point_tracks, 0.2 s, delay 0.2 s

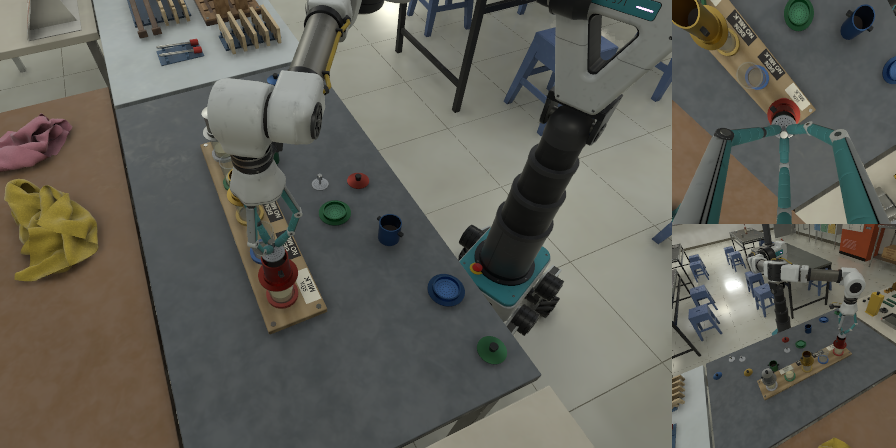R -117 35 812, 2 62 78, 69 56 -46, 9, tips 0 -12 199, 10 6 199, -8 5 199. Base. Camera 860, -2 -62 -78
0: (260.5, 198.0, 0.719)
1: (265.2, 237.6, 0.819)
2: (275.1, 246.8, 0.806)
3: (0.000, -0.012, 0.199)
4: (0.010, 0.006, 0.199)
5: (-0.008, 0.005, 0.199)
base: (0.000, 0.000, 0.000)

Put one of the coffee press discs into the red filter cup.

0: (261.7, 201.4, 0.727)
1: (267.7, 241.6, 0.825)
2: (274.5, 248.0, 0.816)
3: (0.000, -0.008, 0.197)
4: (0.002, 0.001, 0.196)
5: (-0.001, 0.003, 0.196)
